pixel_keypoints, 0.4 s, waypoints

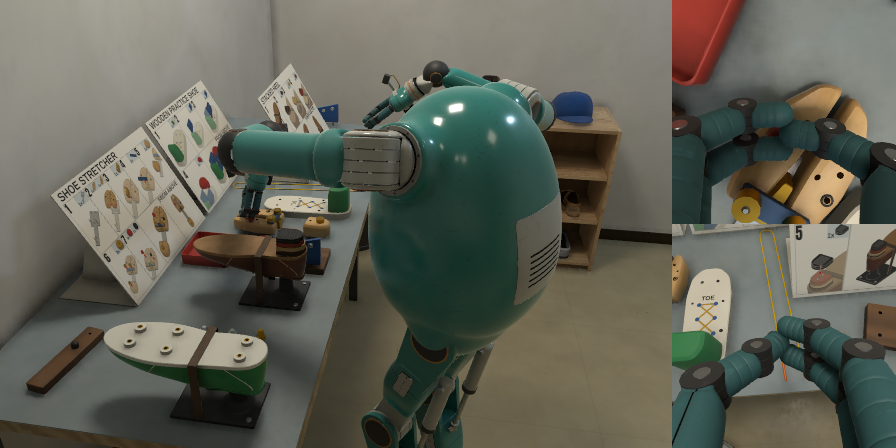R 97 -293 1818, -75 49 45, 21 -47 86, 0, tips 0 -5 145, 12 3 146, -12 4 146. L -244 -23 1687, -31 87 38, -25 -46 85, 0, tips 0 6 127, 12 -3 130, -12 -1 126. Base. Camera 834, 0 -88 -48

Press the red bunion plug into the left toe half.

R565312500t500501499i500498499m500499500 L420432501408489500409494500t500501501i500500500m500497504 B500500500
